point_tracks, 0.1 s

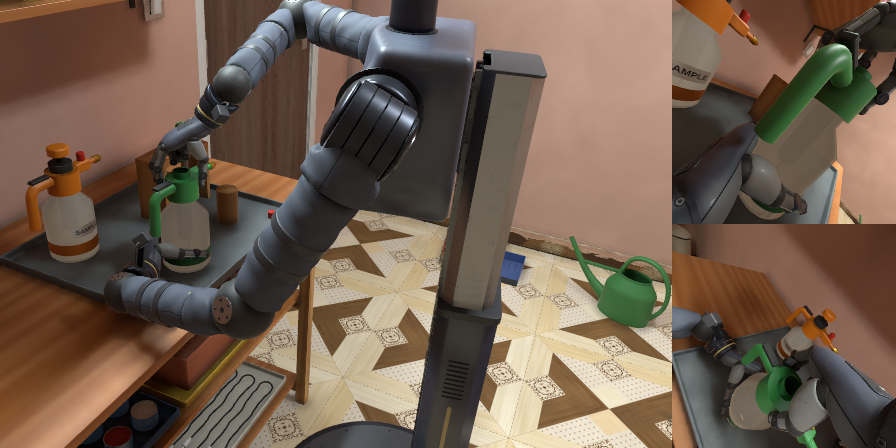R -309 -85 1221, -5 88 46, -99 2 -14, 56, tips 12 12 124, 24 83 125, 7 84 125, -10 42 56, -22 41 51. L -310 37 1291, 70 -11 70, 64 52 -56, 96, tips 15 3 125, 21 -112 119, 4 -102 126, -13 -102 123, -28 -105 101. Base. Camera 1558, 6 -87 -49
0: (177.3, 123.8, 1.165)
1: (200.9, 180.8, 1.226)
2: (162.1, 181.1, 1.216)
3: (0.012, 0.012, 0.124)
4: (0.024, 0.083, 0.125)
5: (0.007, 0.084, 0.125)
6: (-0.010, 0.042, 0.056)
7: (-0.022, 0.041, 0.051)
10: (137.0, 247.9, 1.206)
11: (203.6, 255.2, 1.258)
12: (176.0, 225.9, 1.323)
13: (0.015, 0.003, 0.125)
14: (0.021, -0.112, 0.119)
15: (0.004, -0.102, 0.126)
16: (-0.013, -0.102, 0.123)
17: (-0.028, -0.105, 0.101)
base: (0.000, 0.000, 0.000)

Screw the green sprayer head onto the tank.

0: (177.8, 124.4, 1.165)
1: (194.4, 184.6, 1.212)
2: (168.1, 178.6, 1.230)
3: (0.018, 0.053, 0.113)
4: (0.022, 0.062, 0.121)
5: (0.006, 0.062, 0.119)
7: (-0.021, 0.041, 0.051)
10: (136.6, 248.5, 1.205)
11: (201.3, 253.8, 1.262)
12: (177.2, 228.3, 1.318)
13: (0.012, -0.030, 0.126)
14: (0.021, -0.104, 0.122)
15: (0.004, -0.077, 0.125)
16: (-0.012, -0.097, 0.124)
base: (0.000, 0.000, -0.001)
